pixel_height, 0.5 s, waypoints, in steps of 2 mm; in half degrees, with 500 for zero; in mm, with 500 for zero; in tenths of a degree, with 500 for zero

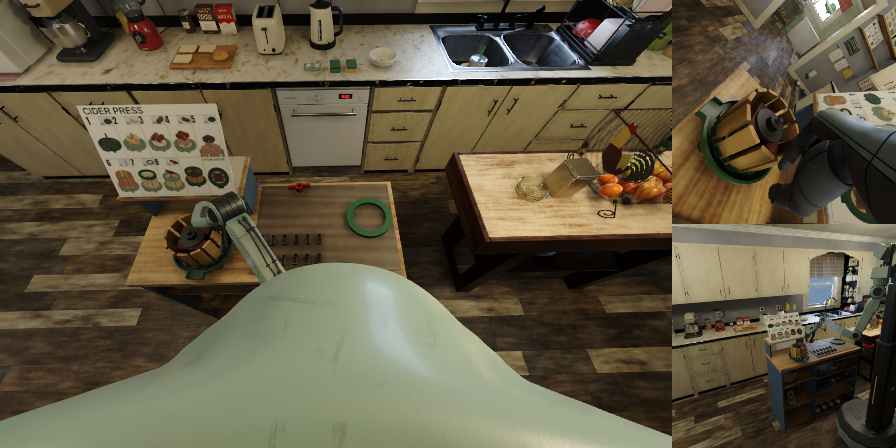R -387 738 415, 2 95 31, -99 -3 16, 10, tips 19 36 149, 21 77 150, 8 53 87, -13 48 79. Base. Camera 1743, 0 87 50, 100 0 0

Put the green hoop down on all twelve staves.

R221225503500500500512t499486501i502504500m500498500r499500505 B500500500
